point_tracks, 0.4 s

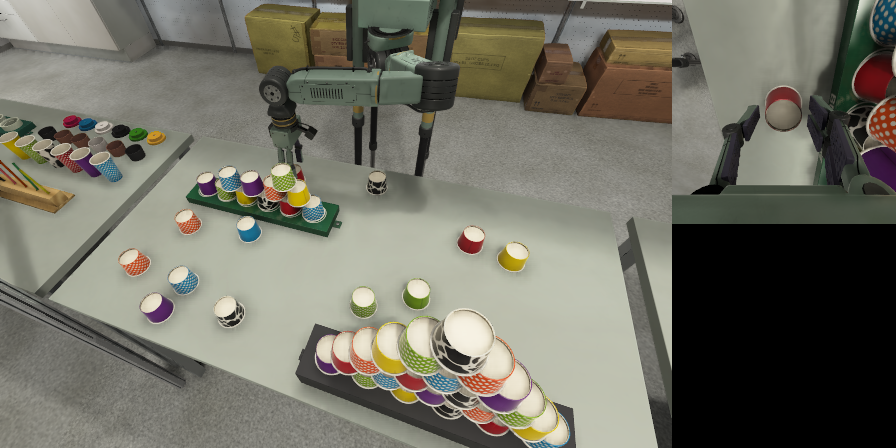R -123 -174 951, 7 62 78, -33 75 -57, 62. Base. Camera 1517, -7 -62 -78
0: (285.9, 129.9, 0.857)
1: (298.9, 155.4, 0.975)
2: (287.6, 173.4, 0.928)
base: (0.000, 0.000, 0.000)

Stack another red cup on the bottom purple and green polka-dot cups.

0: (287.4, 137.0, 0.876)
1: (300.0, 161.3, 0.993)
2: (288.9, 179.2, 0.946)
